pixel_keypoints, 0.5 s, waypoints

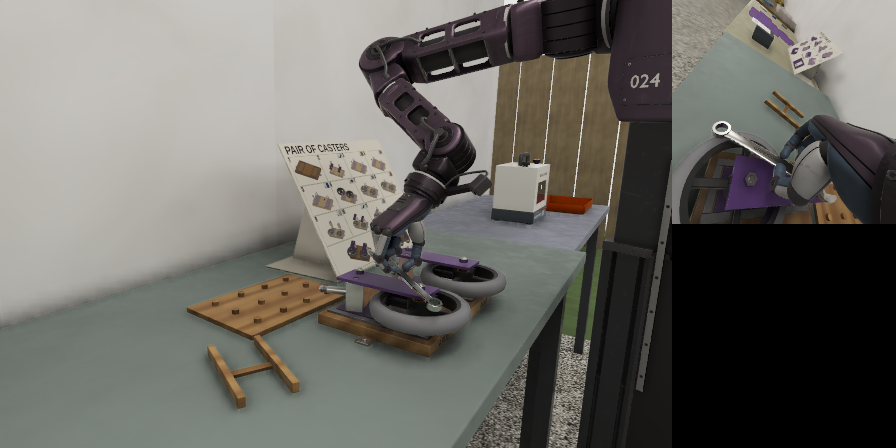R 89 72 674, 0 98 18, -90 8 -43, 4, tips 14 26 91, 15 47 93, 6 38 53, -8 36 47, -18 36 43. Base. Camera 307, 1 -98 -21

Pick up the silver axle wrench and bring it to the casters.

R553460517566582500554585503t501508496i501493496m500500500r500499501l500500500 B500500500
